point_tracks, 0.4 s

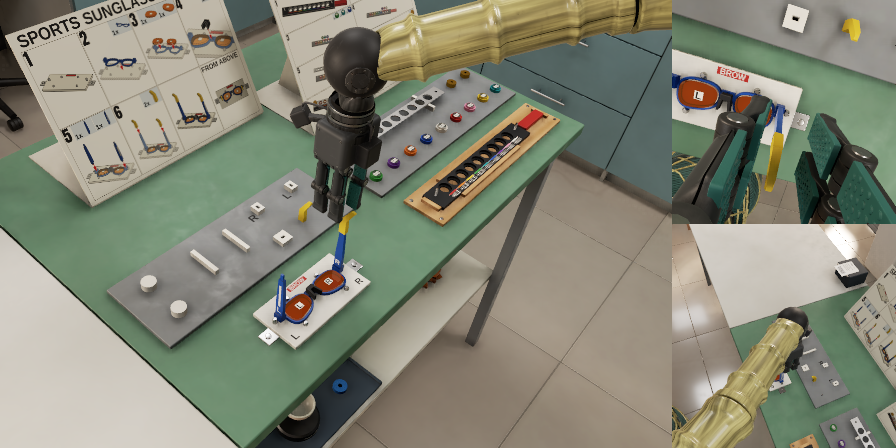R 3 -38 983, -11 71 70, 64 -49 60, 30. Camera 802, 10 -71 -70
0: (346.2, 133.3, 0.900)
1: (325.9, 205.6, 0.968)
2: (347.2, 190.1, 0.998)

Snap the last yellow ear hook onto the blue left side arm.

0: (329.3, 103.7, 0.919)
1: (310.7, 176.6, 0.987)
2: (332.0, 162.2, 1.017)
